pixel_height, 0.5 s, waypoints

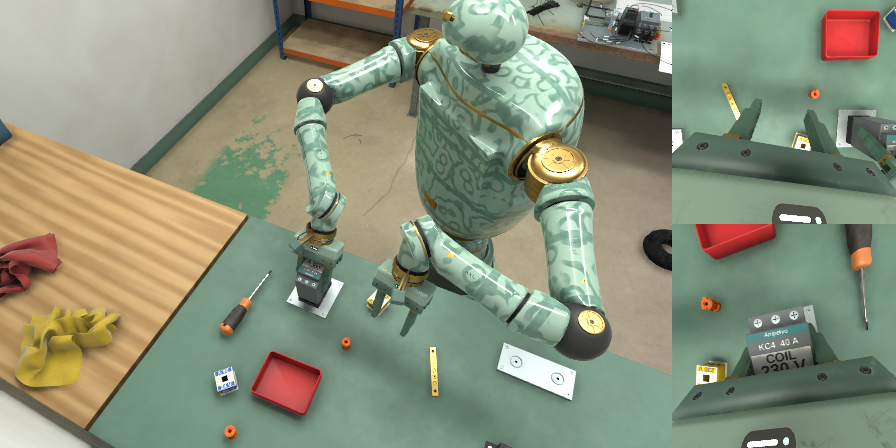R -81 934 551, -19 89 -41, -90 0 43, 56. L 92 849 407, -22 92 -31, -80 1 60, 60. Base. Camera 1006, -2 79 61, 100 2 0

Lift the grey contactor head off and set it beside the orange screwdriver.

R301257160499501501490 L374305159500500501500 B500500499
